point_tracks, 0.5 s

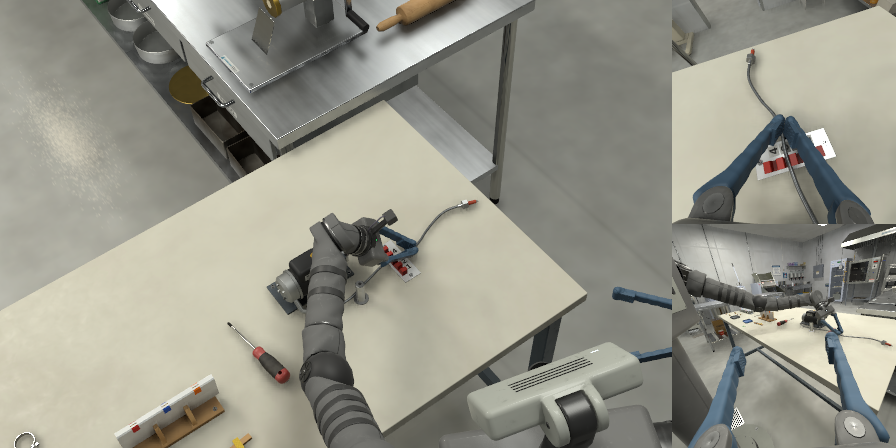R 533 191 1721, -98 0 19, 11 -83 54, 124. L 168 55 2095, 71 12 69, 22 90 -38, 0. Camera 1726, -8 -61 -79
0: (687.7, 326.8, 1.698)
1: (622.5, 360.4, 1.682)
2: (617.8, 291.5, 1.760)
10: (372.8, 242.0, 2.012)
11: (409.9, 251.4, 2.091)
12: (407.7, 243.4, 2.099)

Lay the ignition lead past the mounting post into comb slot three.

0: (687.6, 326.7, 1.699)
1: (622.4, 360.3, 1.682)
2: (617.7, 291.5, 1.760)
10: (372.4, 242.3, 2.011)
11: (411.7, 259.1, 2.083)
12: (405.6, 236.6, 2.104)
